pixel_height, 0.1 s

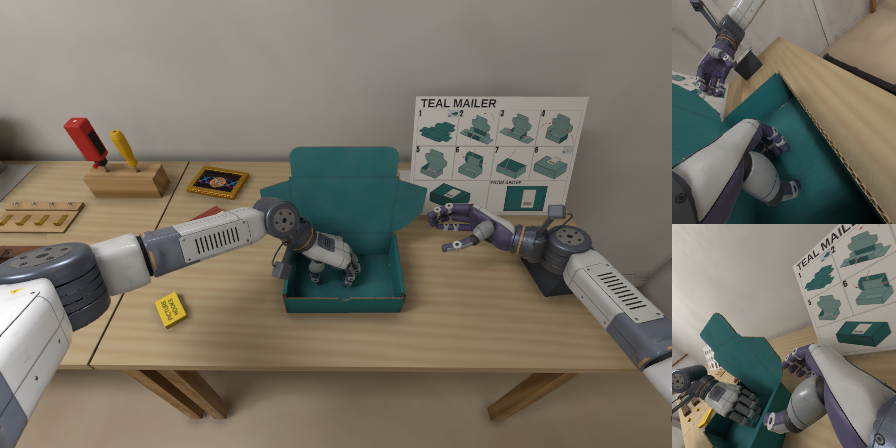R 219 520 451, -96 26 -13, -14 -1 99, 70, tips 15 4 124, 21 89 125, 4 90 125, -13 89 122, -27 90 109. L -7 634 402, 1 100 1, -100 1 0, 44, tips 15 -16 124, 21 -73 125, 4 -76 125, -12 -76 121, -28 -79 109. Base. Head 0 48. Camera 652, 0 74 67, 100 0 0

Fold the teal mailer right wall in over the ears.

R436221129499499500499t500500500i501500500m500499500l500502500 L330283003499500501513t500509501i500493500m500499500r500500500l500501500 B500500500
